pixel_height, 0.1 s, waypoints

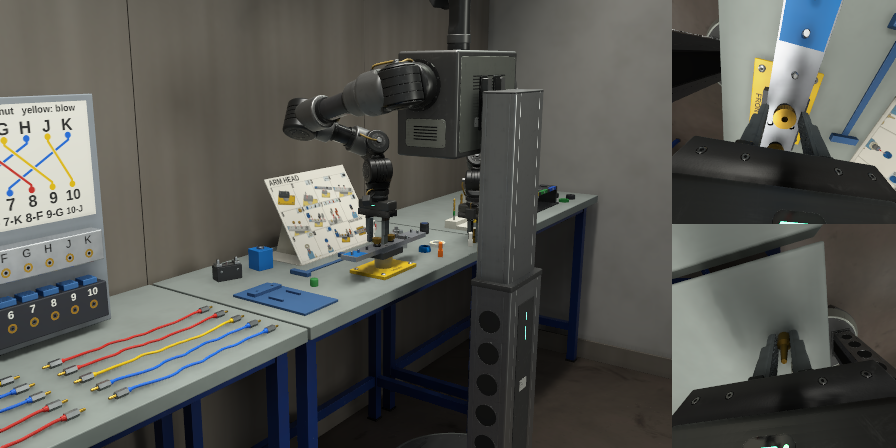R 485 597 2413, 0 100 0, 79 0 -61, 17. L 119 506 2049, 0 100 0, -78 0 62, 42. Base. Camera 613, 0 22 98, 100 1 0

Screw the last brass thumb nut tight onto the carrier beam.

R473237016499500500483 L376238107500433500460 B500500500
